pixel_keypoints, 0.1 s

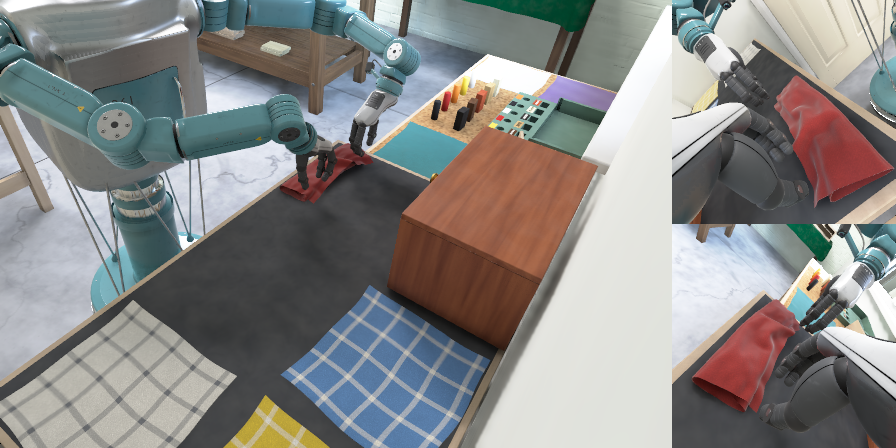R -50 -101 1045, -7 74 67, 64 -48 60, 36, tips 15 22 125, 21 72 125, 4 72 125. L 69 -194 1162, -6 74 68, 59 -52 62, 36, tips 15 -21 124, 21 -72 125, 4 -72 126. Base. Camera 687, 6 -74 -67

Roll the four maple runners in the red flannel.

R485361516473439513490421518t500500500i500500500m500500500 L534319507536378506520392504t500500500i500500500m500500500 B500500500
